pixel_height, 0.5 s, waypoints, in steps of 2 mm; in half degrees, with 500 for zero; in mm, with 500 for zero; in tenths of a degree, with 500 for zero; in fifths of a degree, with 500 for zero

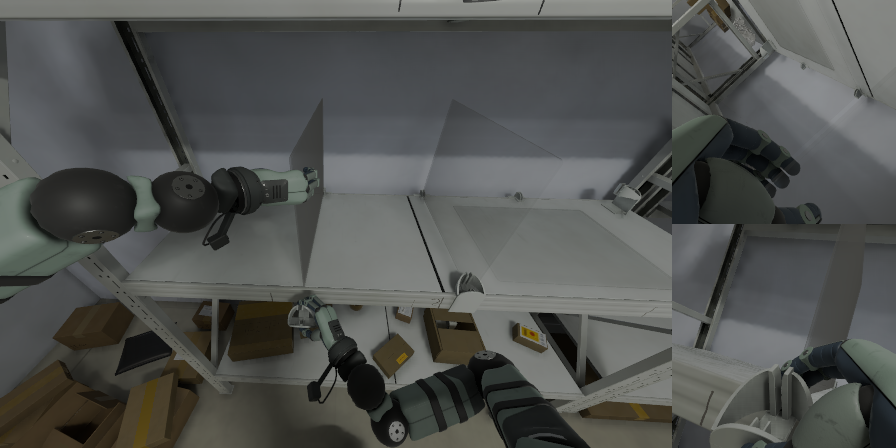R -80 518 281, -72 51 46, 0 -67 74, 46, tips 12 10 104, 20 69 105, 5 67 105, -9 36 46. L -76 206 380, 2 23 97, -99 -10 4, 24, tips 12 -21 104, 17 -58 105, 3 -58 105, -10 -58 102. Base. Head -6 39. Camera 1547, 0 63 78, 100 0 0

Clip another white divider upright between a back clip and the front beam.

R302315515500500500485t504536489i498480497m499481494r500500500 L295180671500500500490t500496500i500505500m500507500r500507500 B500500500 E500500
